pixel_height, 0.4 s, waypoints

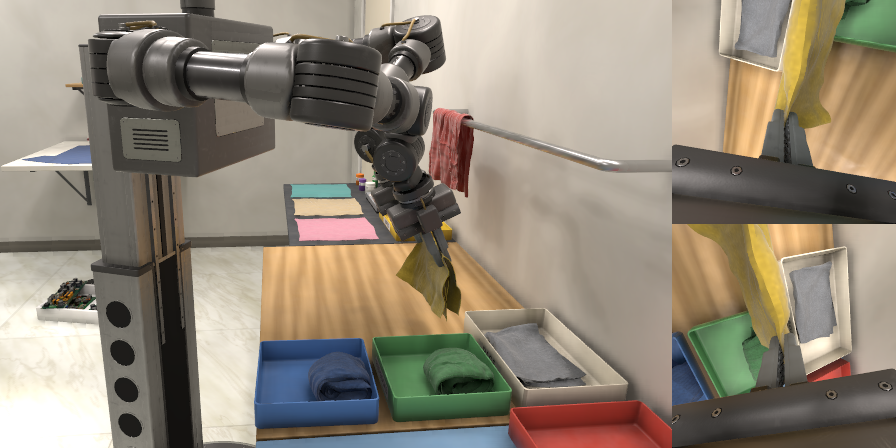R 191 331 942, 41 90 13, 90 -43 11, 4. L 173 331 1078, 43 90 -4, -90 42 -10, 3. Base. Camera 537, 0 28 96, 100 -1 0

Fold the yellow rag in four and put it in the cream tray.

R441257204500500500496 L420235203500500500497 B500500500
